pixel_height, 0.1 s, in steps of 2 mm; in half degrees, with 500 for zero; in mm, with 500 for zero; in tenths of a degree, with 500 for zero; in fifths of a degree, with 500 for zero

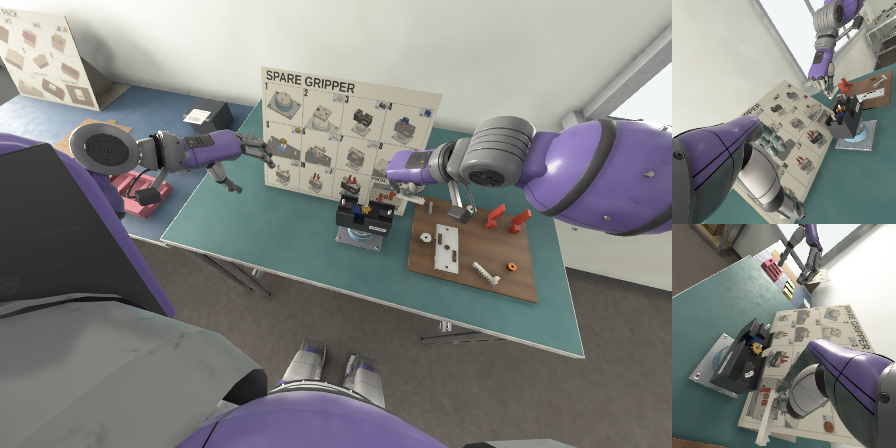R 148 406 312, 20 95 26, -87 4 50, 0, tips 15 38 124, 17 55 126, 7 45 62, -10 42 56. L -179 375 327, 29 94 19, -77 35 -53, 74, tips 15 -2 125, 21 -91 126, 4 -92 125, -13 -92 122. Base. Head 15 61. Camera 1402, 0 88 48, 100 0 0

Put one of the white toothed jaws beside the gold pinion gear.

R379190509499486499500t501512496i502487495m500500500r500500500 L252174513500500500499t501500500i500499500m500500500r500500500 B500500500
